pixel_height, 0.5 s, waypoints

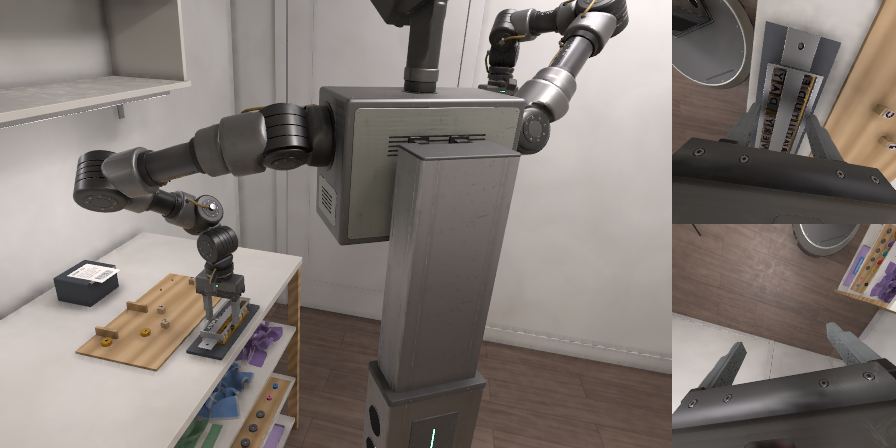R 482 251 1386, 0 100 0, -96 0 -30, 110. L -262 689 979, 0 100 0, -97 0 24, 61. Base. Camera 742, 2 39 92, 100 -4 0

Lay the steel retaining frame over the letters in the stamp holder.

R490126491 L222320040500500500492 B500500500
